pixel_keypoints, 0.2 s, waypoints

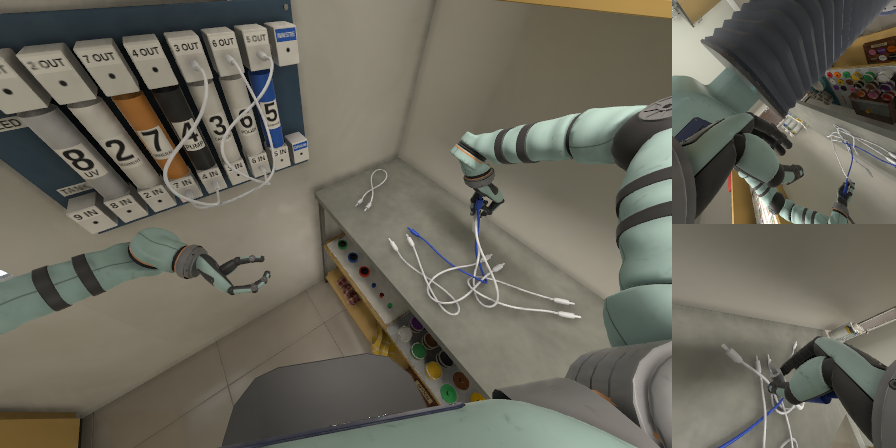R 404 -30 641, -5 68 74, 93 31 -22, 1, tips 14 31 104, 14 50 106, 6 38 52. L -156 93 471, 87 -25 41, -43 -80 42, 25, tips 13 -20 105, 17 -58 106, 3 -58 105. Base. Head -8 48. Camera 1490, 0 -65 -76

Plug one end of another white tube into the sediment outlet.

R674426450644479455649482456t504525488i505473486m500500500 L361596500422550500429578500t500500500i500500500m500500500 B500500500 E500500
